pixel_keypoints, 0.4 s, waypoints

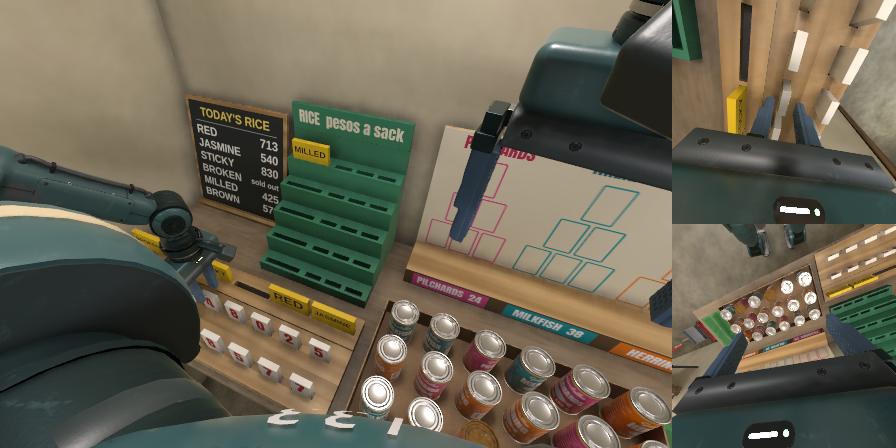R 144 22 201, 0 73 68, -83 -38 41, 110. L -270 136 640, 1 73 68, -42 62 -66, 28. Base. Head 34 43. Camera 623, 0 -73 -68

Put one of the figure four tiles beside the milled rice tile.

R861244501 L355547520365616518380590517 B500500500 E500500
